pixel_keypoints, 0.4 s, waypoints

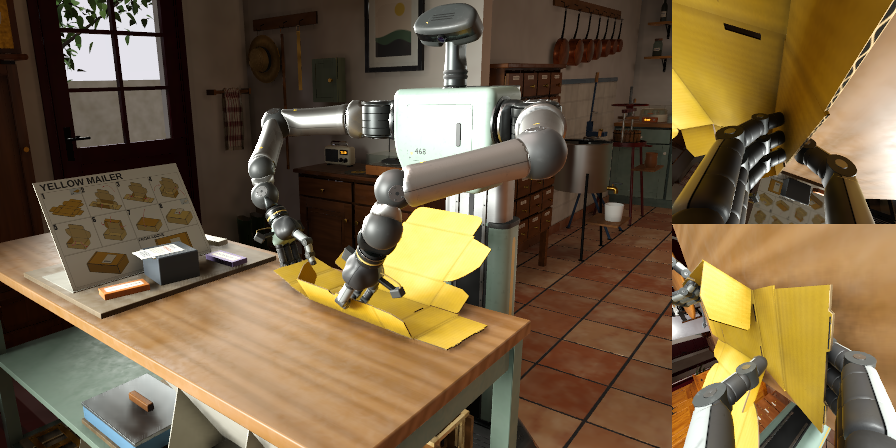R -79 109 1455, 51 81 -31, -47 56 68, 37, tips 0 -29 145, 23 27 147, 0 26 146, -23 27 147. L 29 165 1194, -25 67 70, -63 44 -64, 0, tips 0 11 144, 23 -8 146, 0 -5 146, -23 -3 144. Base. Camera 510, -3 -97 -25

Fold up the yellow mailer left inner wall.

R464474453488532464480541457t500515495i500493498m500493498r500492498 L529565502510619502516611502t500479489i500509497m500513494r500509496 B500500500
